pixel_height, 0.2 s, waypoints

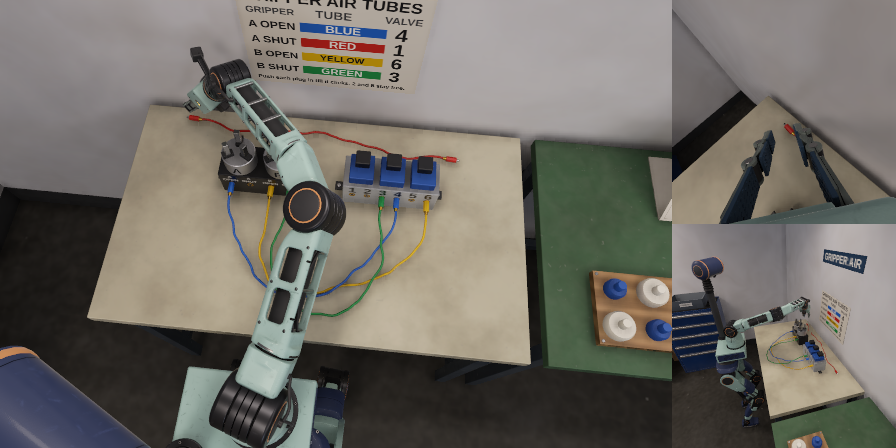R -346 1041 770, -49 78 39, 62 0 78, 35. Base. Camera 1186, 1 92 38, 100 -1 0

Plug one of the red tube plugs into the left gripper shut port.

R195101106501487500500 B500500500
